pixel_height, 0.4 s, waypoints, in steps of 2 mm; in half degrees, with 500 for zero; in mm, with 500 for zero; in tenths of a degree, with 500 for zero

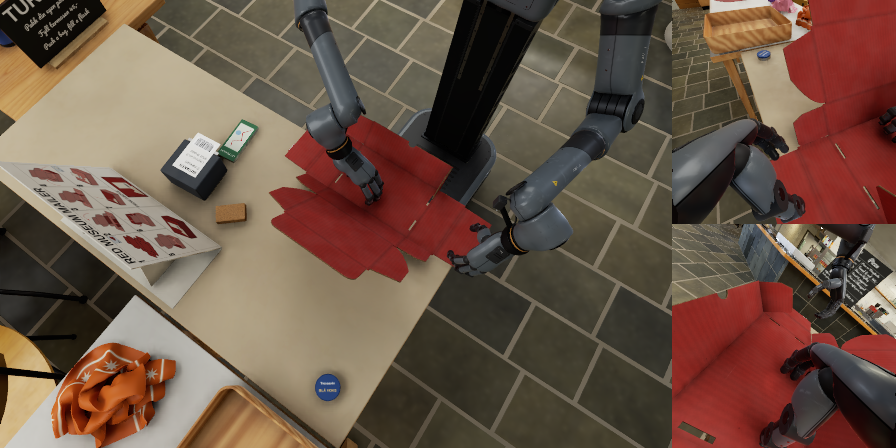R 31 1002 494, 0 100 -1, 75 -1 -66, 77, tips 17 1 124, 28 93 125, 6 95 124, -17 93 121. L 267 945 304, -15 82 54, 56 -38 74, 62, tips 17 -8 123, 27 -86 125, 6 -86 125, -16 -86 121. Base. Camera 1821, -4 93 35, 100 4 0

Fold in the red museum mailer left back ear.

R361184403502500500503t499499500i500499500m500505501r500500500 L442264427518501515501t500500500i500500500m500500500r500500500 B500500500
